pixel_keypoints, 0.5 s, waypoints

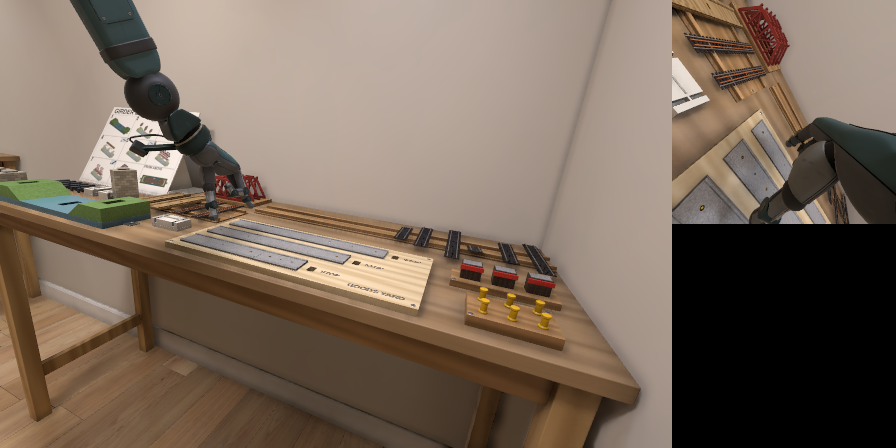R -211 -32 629, 24 96 16, 38 -25 89, 67, tips 15 -8 124, 16 103 125, 7 44 74. Base. Camera 226, 8 -96 -27

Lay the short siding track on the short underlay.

R386387508386480507416466512t500500500i500499500m500500500 B500500500
